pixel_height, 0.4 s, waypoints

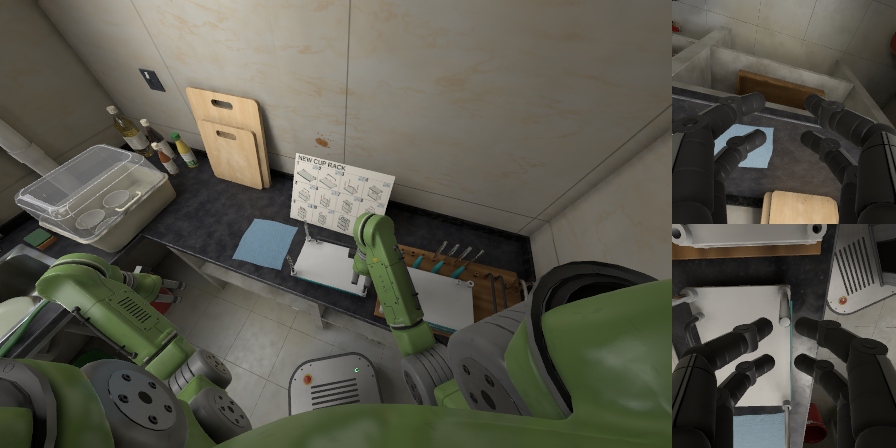R 87 679 284, 0 100 0, -29 -1 -96, 17, tips 18 -17 147, 18 17 146, -18 17 146, -18 -17 147. L -487 653 219, 3 97 22, -99 0 11, 32, tips 18 24 146, 18 -24 147, -18 -24 147, -18 24 147. Base. Camera 857, 0 81 58, 100 0 0

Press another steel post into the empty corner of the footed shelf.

R362274179500500500489t500507500i500494500m500495500r500507500 L169291205500500500499t500500500i500500500m500500500r500500500 B500500500
